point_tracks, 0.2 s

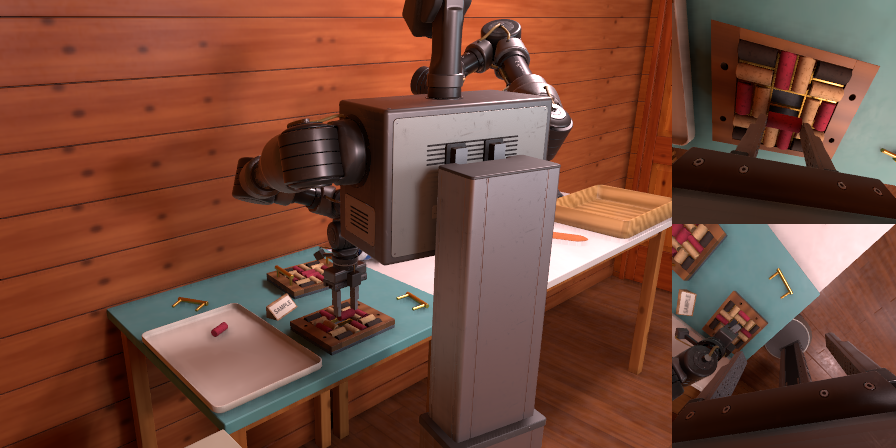R 226 -72 1519, 1 95 31, 99 -6 16, 110. L 26 222 1546, 2 95 32, 77 -21 60, 47. Base. Camera 766, -1 -95 -32
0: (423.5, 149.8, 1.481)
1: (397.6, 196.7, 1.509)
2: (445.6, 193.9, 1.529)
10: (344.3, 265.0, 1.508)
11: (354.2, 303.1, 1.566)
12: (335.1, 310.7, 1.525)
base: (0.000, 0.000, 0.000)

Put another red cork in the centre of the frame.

0: (423.3, 149.8, 1.481)
1: (397.5, 196.7, 1.508)
2: (445.5, 193.9, 1.529)
10: (344.0, 265.8, 1.508)
11: (352.6, 304.4, 1.563)
12: (336.2, 310.9, 1.529)
